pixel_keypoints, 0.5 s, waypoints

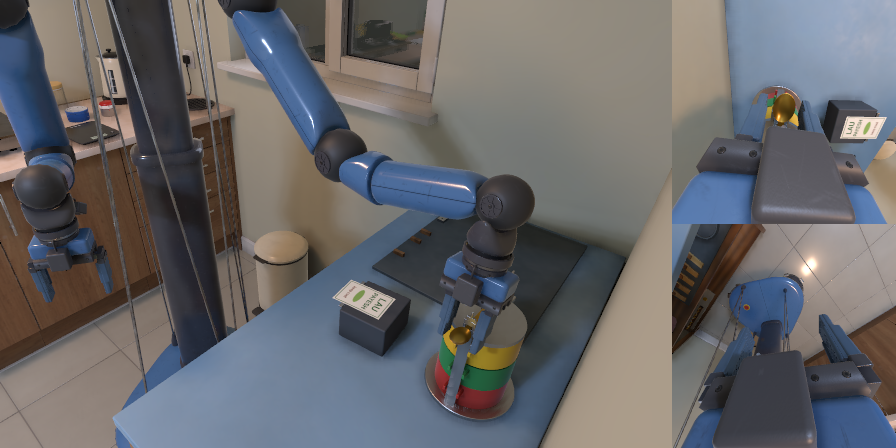R -500 126 856, -3 85 53, -96 13 -25, 94. L 195 172 685, -14 90 41, -73 -37 57, 45. Base. Camera 716, 3 -85 -53

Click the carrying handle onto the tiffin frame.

R225519500 L649543477606629482647663477 B500500500
